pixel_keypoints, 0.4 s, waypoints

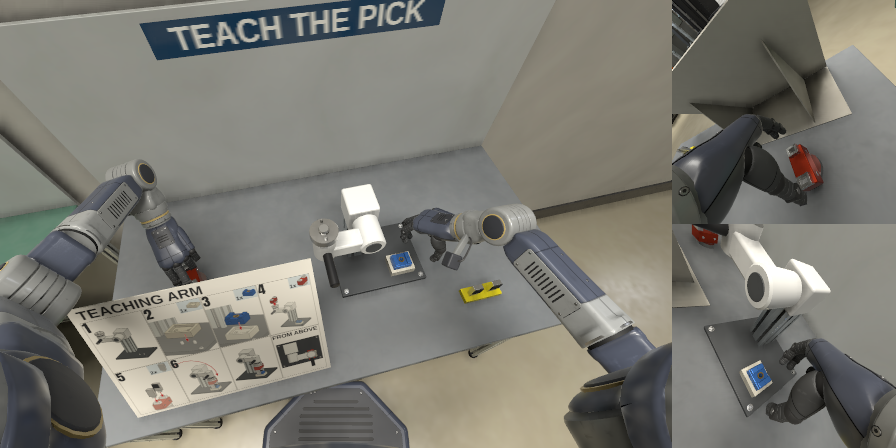R 200 54 746, 0 55 84, -70 -60 39, 61, tips 15 8 125, 24 84 125, 6 85 125, -10 40 66, -21 39 60. L -369 109 754, 0 54 84, -51 -72 47, 91, tips 15 6 125, 24 -99 125, 6 -100 125, -10 -40 66, -21 -39 60. Base. Head 0 57. Camera 789, 0 -54 -84

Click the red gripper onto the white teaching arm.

R596490500598550498568516502t500500500i500500500m500500500r500500499l500500500 L335548567349556554362605563t500500500i500500500m500500500r500500500l500500500 B500500500 E500500
